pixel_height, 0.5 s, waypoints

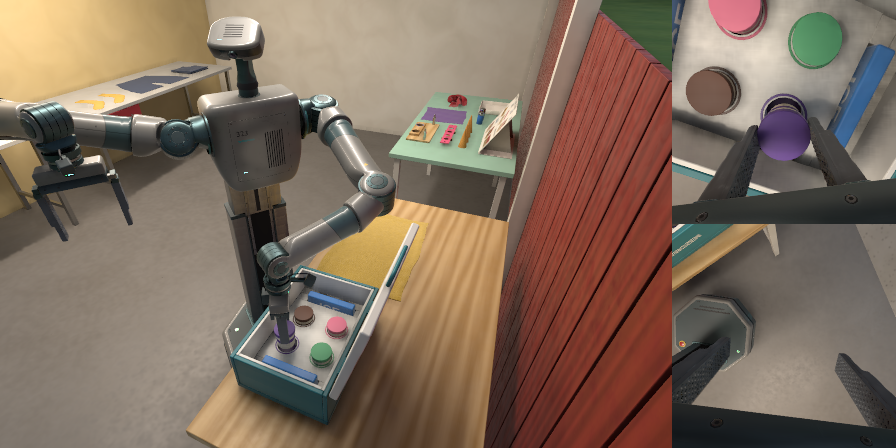R -581 518 729, 0 100 0, -89 0 -45, 128. L -155 853 689, 0 100 0, 10 0 -99, 58. Base. Camera 974, -1 58 82, 100 1 0

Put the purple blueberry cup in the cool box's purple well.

R096226456500500500500 L285329120500500500490 B500500500
